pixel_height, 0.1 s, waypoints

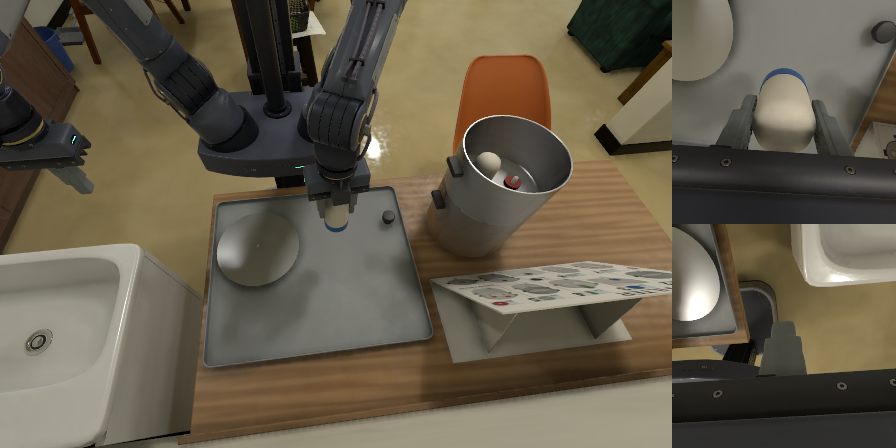R -449 445 338, 0 100 0, -99 0 -11, 0. L 4 528 345, 0 100 -1, 98 0 21, 49. Base. Camera 735, 1 86 51, 100 -1 0

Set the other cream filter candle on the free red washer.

R083185290500500500501 L350188263500454500493 B500500500
